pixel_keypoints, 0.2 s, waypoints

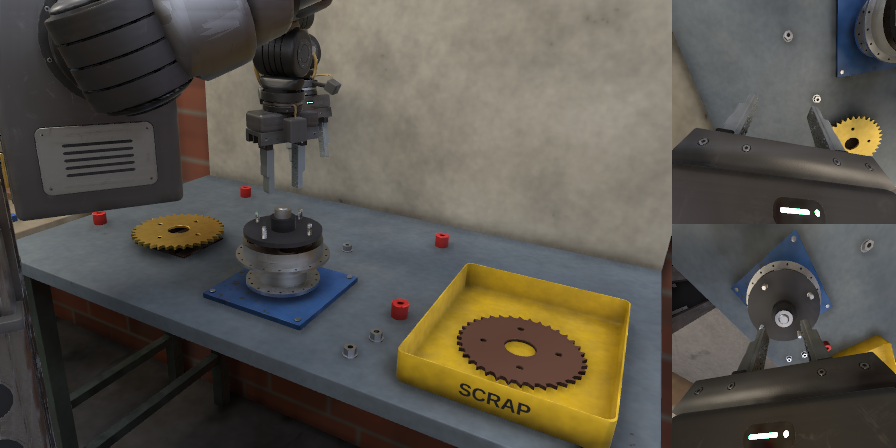R -88 -69 912, -3 93 36, 78 -21 59, 45. L -58 -151 1175, 10 97 21, -78 21 -59, 70. Base. Camera 471, 3 -93 -36

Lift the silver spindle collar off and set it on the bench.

R447339505 L466309500 B500500500
